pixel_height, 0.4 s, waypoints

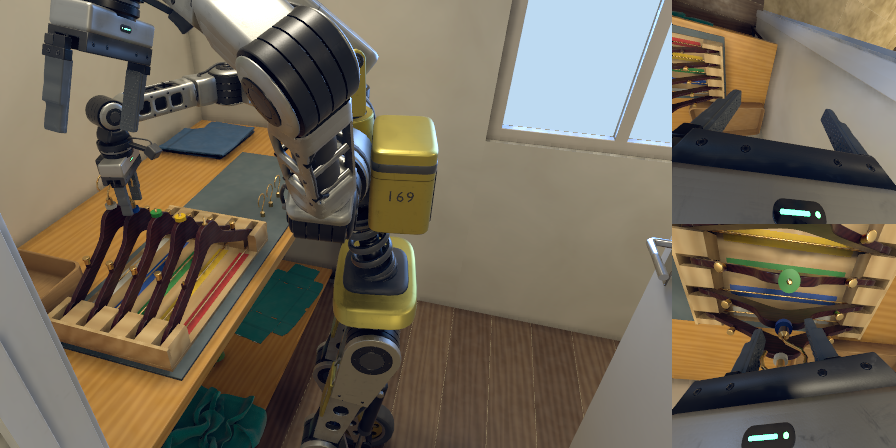R -457 555 912, 0 100 0, 4 0 -100, 55. L -276 208 524, -22 92 -33, -21 -37 -90, 110. Base. Camera 1166, 0 56 83, 100 0 0

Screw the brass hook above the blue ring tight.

R131201612500389500500 L096120957 B500500500
